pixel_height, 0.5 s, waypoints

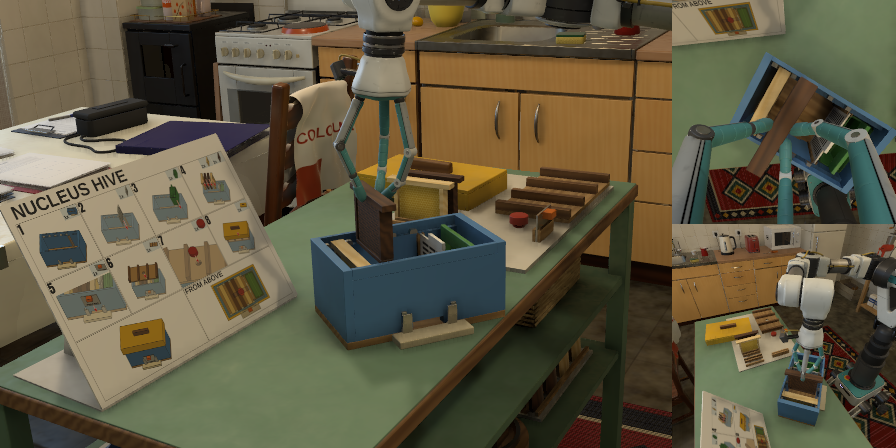R 37 422 1312, -9 100 -1, 94 9 33, 18, tips 0 -21 201, 9 8 199, -10 8 199. Base. Camera 631, -2 34 94, 100 5 0

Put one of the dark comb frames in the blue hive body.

R377236138500500500485t500522493i496484496m504486496 B500500500
